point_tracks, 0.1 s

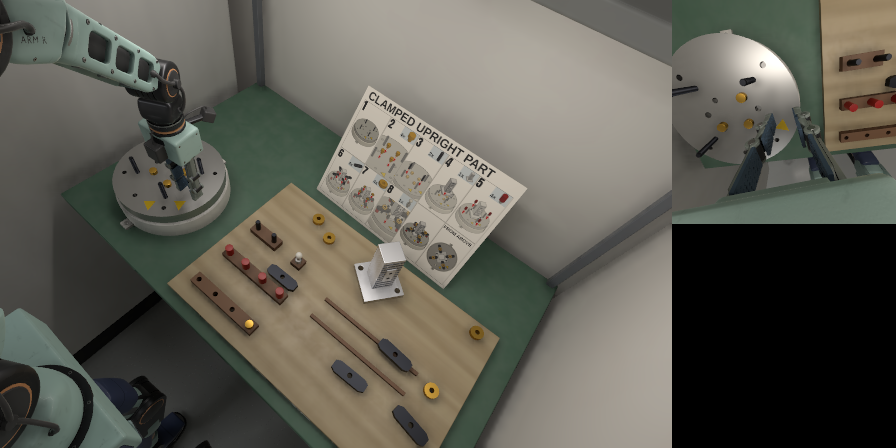R -330 -84 848, -12 54 84, 83 51 -21, 33. Base. Camera 821, 12 -54 -83
0: (174.7, 147.5, 0.748)
1: (178.4, 179.5, 0.854)
2: (196.1, 191.1, 0.843)
base: (0.000, 0.000, 0.000)

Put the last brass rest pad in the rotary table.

0: (191.9, 167.1, 0.733)
1: (193.6, 197.7, 0.838)
2: (211.6, 209.9, 0.827)
